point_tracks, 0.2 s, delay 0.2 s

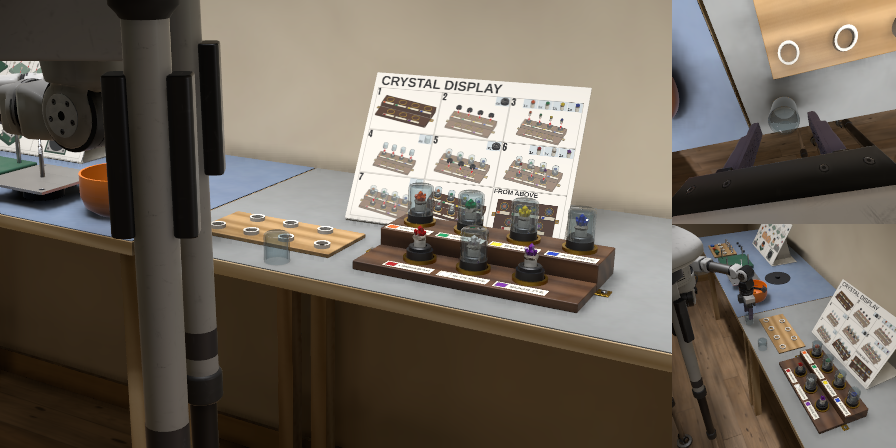R -283 -29 1764, -1 95 30, 87 15 -47, 64. Base. Camera 1355, 0 -96 -29
0: (173.5, 140.7, 1.728)
1: (157.7, 203.2, 1.784)
2: (195.3, 210.2, 1.744)
base: (0.000, 0.000, 0.000)

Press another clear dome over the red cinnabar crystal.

0: (174.2, 156.0, 1.736)
1: (158.4, 217.7, 1.792)
2: (195.8, 225.1, 1.752)
